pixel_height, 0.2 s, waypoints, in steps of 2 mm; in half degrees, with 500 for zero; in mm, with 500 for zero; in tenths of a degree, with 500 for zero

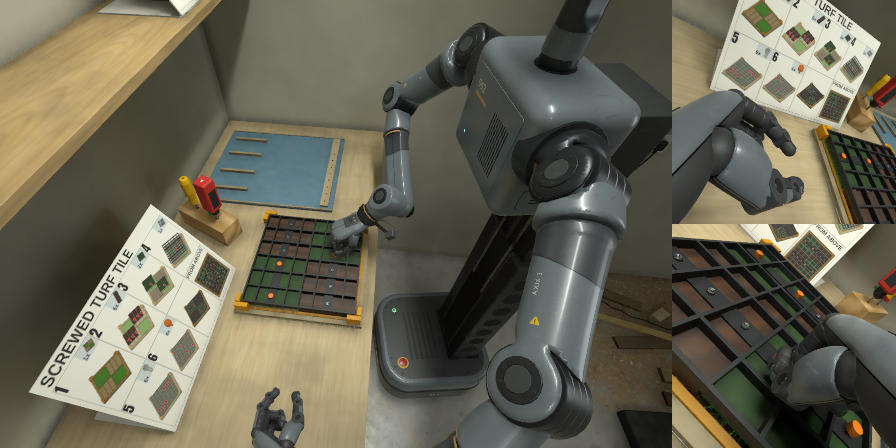R 15 835 582, -11 99 -4, -98 -11 -14, 0, tips 37 67 97, 25 45 60, 6 40 65, -13 37 59. L -99 714 154, 12 41 91, 98 -17 -5, 11, tips 17 -27 123, 25 -65 125, 6 -44 75, -13 -40 67. Base. Camera 1726, 0 77 63, 100 0 0

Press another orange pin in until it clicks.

R340251441504500496500t500493513i500498501m500500500r500500500 L282399505500500500500t499501500i500500500m500500499r500500500 B500500500
